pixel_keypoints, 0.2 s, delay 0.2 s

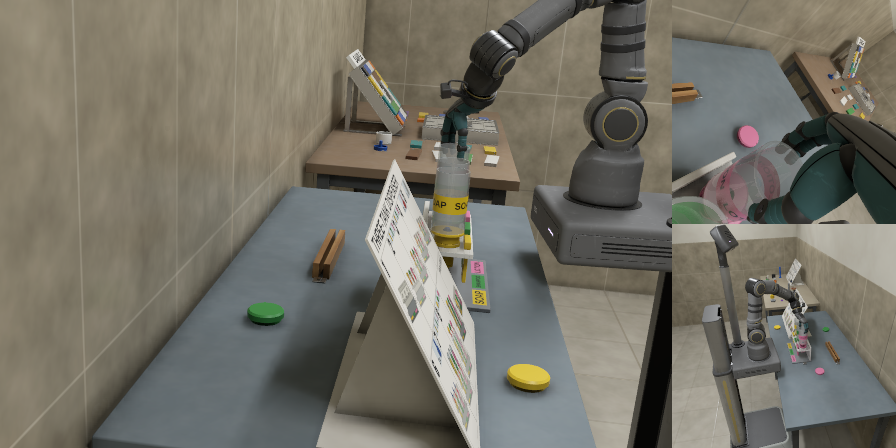R 222 -136 1553, -6 96 27, -20 -28 94, 50, tips 13 8 105, 20 70 105, 5 70 105. Base. Camera 539, 6 -96 -29

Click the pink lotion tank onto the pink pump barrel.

R622308503621408507612399498t503534492i498482498m500483496
